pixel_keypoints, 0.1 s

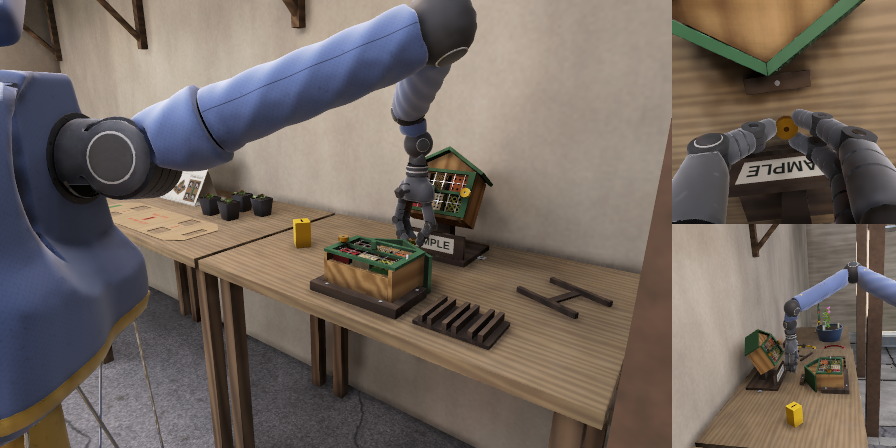R 223 38 1257, 1 96 29, -63 -21 74, 15, tips 0 -20 176, 15 18 178, -15 17 177. Base. Camera 480, -1 -96 -28

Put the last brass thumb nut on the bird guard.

R579435480580500484574497475t500512495i500488496m500491497 B500500500
